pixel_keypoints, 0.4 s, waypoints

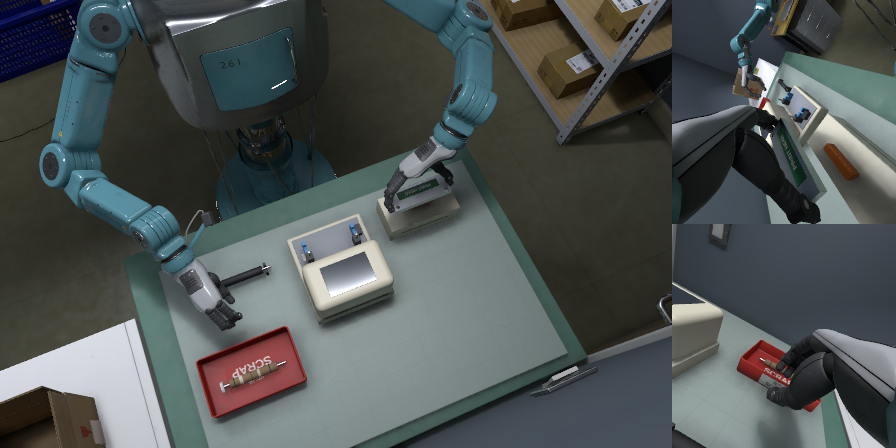R -208 169 1099, 40 47 79, 35 72 -61, 27, tips 15 26 125, 21 68 125, 4 68 125. L 171 -61 1124, 14 67 73, 93 -35 14, 96, tips 16 21 118, 21 -115 119, 4 -114 120. Base. Camera 1187, -1 -38 -93

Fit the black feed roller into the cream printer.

R354524536387553532392581527t500499500i500500500m500500500 L580387500607440500556469500t499484505i500512505m500507502 B500500500
